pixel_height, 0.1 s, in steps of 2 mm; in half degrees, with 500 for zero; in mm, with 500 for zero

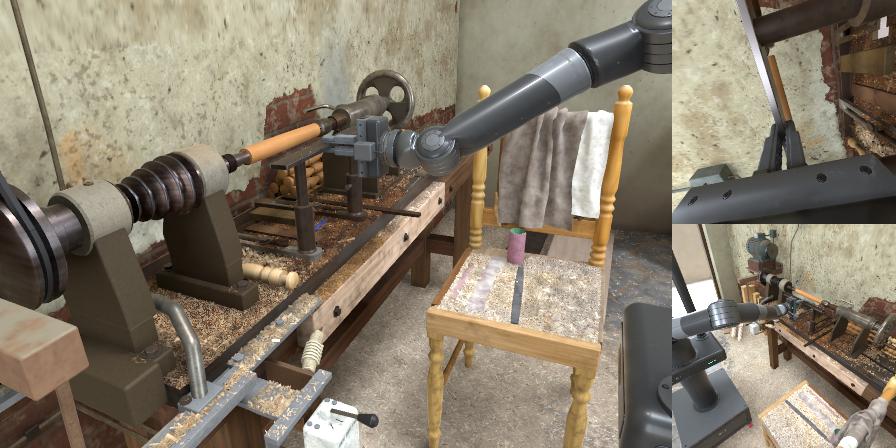R -26 212 942, -88 0 48, 0 100 0, 8. Camera 1206, -2 38 93, 100 6 0

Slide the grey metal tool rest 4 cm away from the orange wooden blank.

R328143497500500500520
